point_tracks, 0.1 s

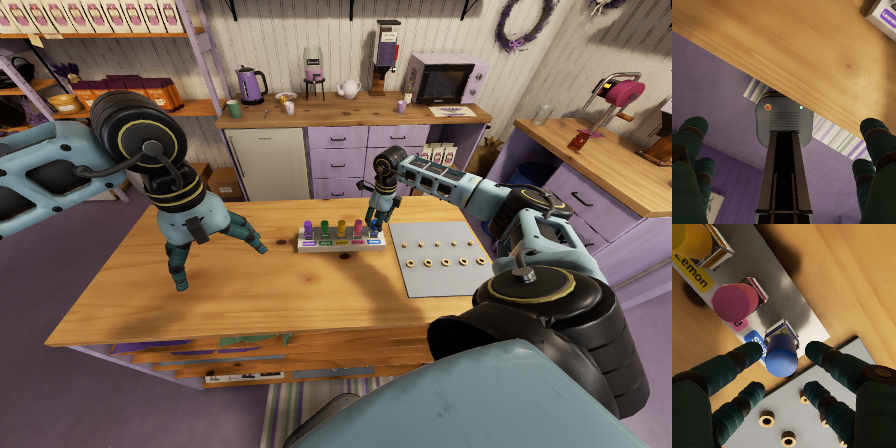R 139 -9 735, 0 68 73, 56 -61 56, 32, tips 19 -24 131, 19 24 131, -19 24 131, -19 -24 131. L -200 58 389, 0 68 73, 84 -40 37, 112, tips 19 66 131, 19 -66 131, -19 -66 131, -19 66 131. Head -33 47. Camera 637, 0 -68 -73
0: (383.2, 191.8, 0.647)
1: (373.8, 225.2, 0.721)
2: (381.0, 215.8, 0.750)
3: (0.019, -0.024, 0.131)
4: (0.019, 0.024, 0.131)
5: (-0.019, 0.024, 0.131)
6: (-0.019, -0.024, 0.131)
10: (187.1, 205.0, 0.302)
11: (256.8, 240.2, 0.414)
12: (178.4, 274.5, 0.365)
13: (0.019, 0.066, 0.131)
14: (0.019, -0.066, 0.131)
15: (-0.019, -0.066, 0.131)
16: (-0.019, 0.066, 0.131)
head: (-0.575, 0.821)

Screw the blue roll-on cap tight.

0: (385.9, 194.1, 0.648)
1: (377.0, 227.7, 0.720)
2: (382.6, 217.6, 0.751)
6: (-0.019, -0.025, 0.131)
10: (187.2, 205.1, 0.302)
11: (256.8, 240.2, 0.414)
12: (178.4, 274.5, 0.365)
